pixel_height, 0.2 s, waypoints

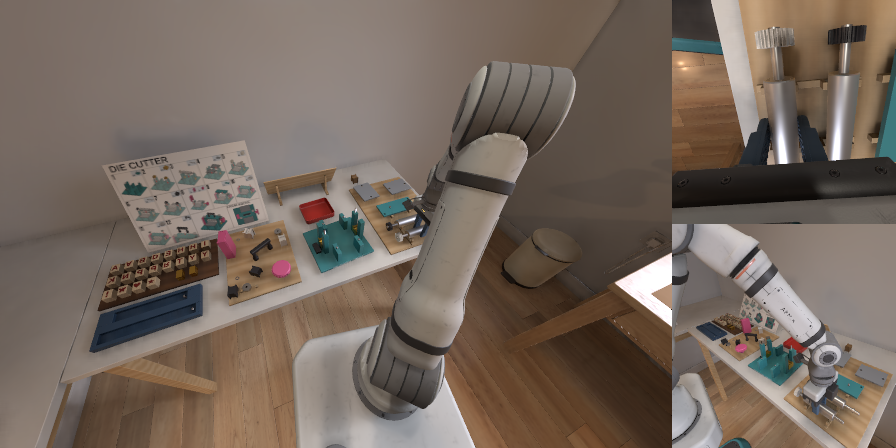R 298 610 510, 0 100 0, -36 0 93, 29. Base. Camera 657, 0 75 66, 100 0 0

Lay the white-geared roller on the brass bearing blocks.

R415222087500499500471
